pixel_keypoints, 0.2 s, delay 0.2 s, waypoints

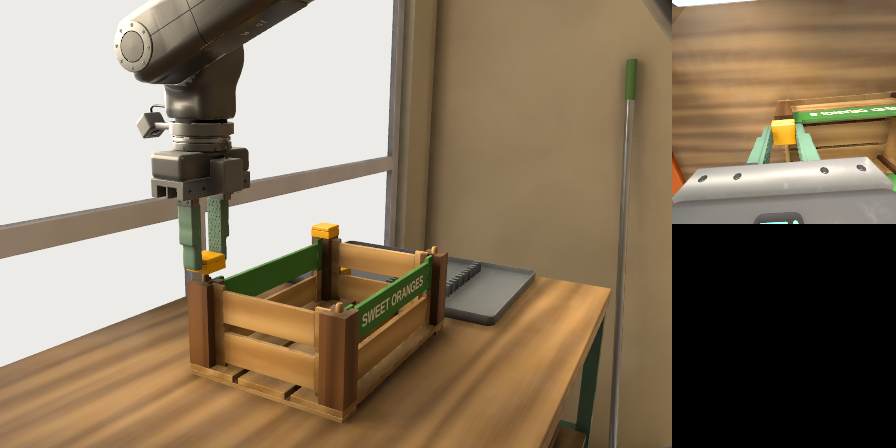R -151 35 674, -2 98 22, 50 -18 85, 31. Base. Camera 331, 2 -98 -22

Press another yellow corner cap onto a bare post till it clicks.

R367417509365573529376567489 B500500500
